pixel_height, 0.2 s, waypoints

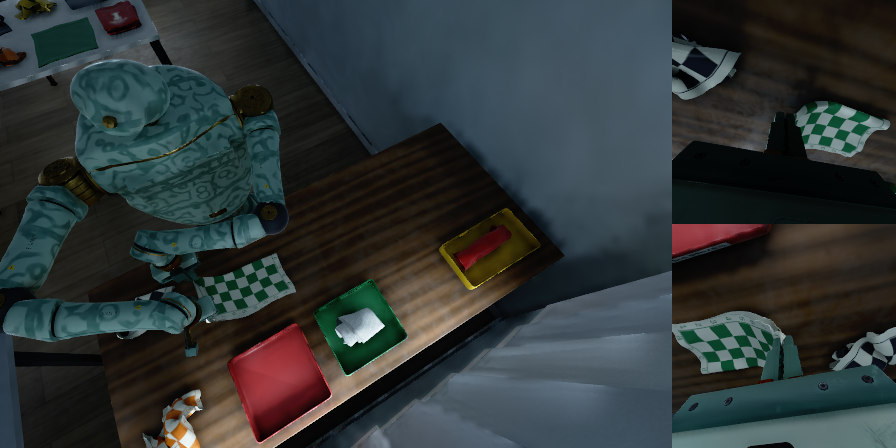R -372 889 124, -6 99 11, -87 0 -49, 3. L -435 890 235, 6 99 -11, 86 0 50, 2. Base. Camera 1005, 0 91 42, 100 0 0

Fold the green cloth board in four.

R206312137500500500497 L192273134501500500498 B500500500
